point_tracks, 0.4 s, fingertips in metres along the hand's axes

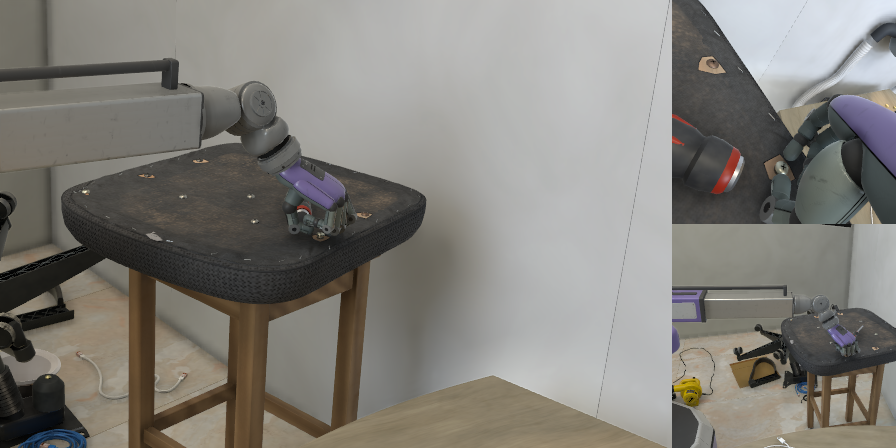R -26 21 1606, -6 89 45, 100 8 -2, 2, tips 17 33 104, 18 64 105, 7 36 86, -9 32 77, -18 32 69. Camera 783, 7 -93 -35
0: (322.4, 162.8, 1.553)
1: (310.2, 236.4, 1.607)
2: (325.2, 237.7, 1.606)
3 thumb: (0.017, 0.033, 0.104)
4 index: (0.018, 0.064, 0.105)
5 middle: (0.007, 0.036, 0.086)
6 ring: (-0.009, 0.032, 0.077)
7 little: (-0.018, 0.032, 0.069)

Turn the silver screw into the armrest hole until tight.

0: (320.5, 157.3, 1.568)
1: (315.4, 237.8, 1.597)
2: (324.9, 234.0, 1.614)
6 ring: (-0.009, 0.031, 0.078)
7 little: (-0.018, 0.033, 0.070)
